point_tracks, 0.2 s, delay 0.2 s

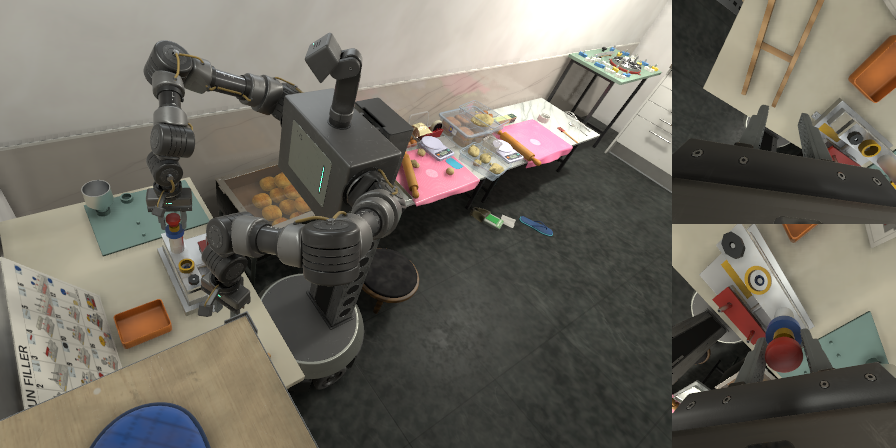R -464 1 1170, -17 69 71, -96 4 -28, 44. L -272 220 1016, -17 69 71, -83 -48 27, 41. Base. Camera 1118, 17 -69 -71
0: (167.9, 192.2, 1.085)
1: (184.7, 222.7, 1.179)
2: (160.6, 223.7, 1.161)
10: (224.5, 283.5, 0.931)
11: (216.3, 305.0, 1.024)
12: (235.0, 318.2, 1.008)
base: (0.000, 0.000, 0.000)

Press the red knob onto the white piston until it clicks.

0: (169.2, 197.2, 1.098)
1: (185.7, 227.1, 1.191)
2: (161.9, 228.1, 1.174)
10: (224.7, 283.4, 0.931)
11: (216.4, 305.0, 1.024)
12: (235.1, 318.2, 1.008)
